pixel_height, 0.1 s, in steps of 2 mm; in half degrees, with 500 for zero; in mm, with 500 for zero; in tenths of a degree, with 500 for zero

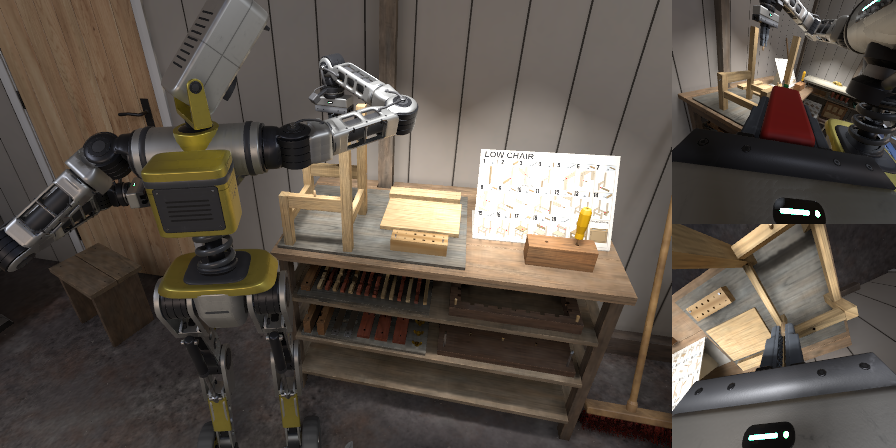R -23 499 1337, 1 100 -1, -88 1 47, 6. L -491 562 1135, 98 -3 19, 19 0 -98, 42. Base. Camera 1620, -2 53 85, 100 4 0

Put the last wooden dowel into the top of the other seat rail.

R336129565491504491494 L174185529500500500490 B500500500
